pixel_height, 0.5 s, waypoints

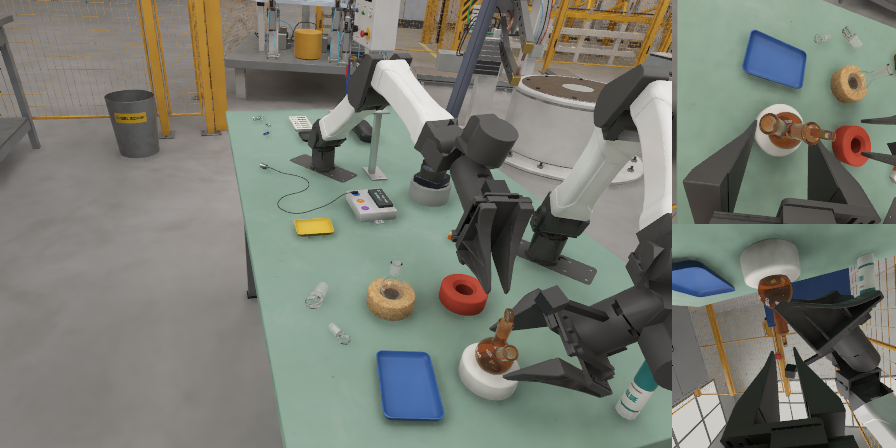R 243 369 459, 9 29 -95, 99 2 10, 24. L 253 432 400, -58 79 19, -1 -24 97, 67. Camera 500, 3 53 85, 100 -6 0

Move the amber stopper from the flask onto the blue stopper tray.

R500297122490502498500 L495354051497499509500
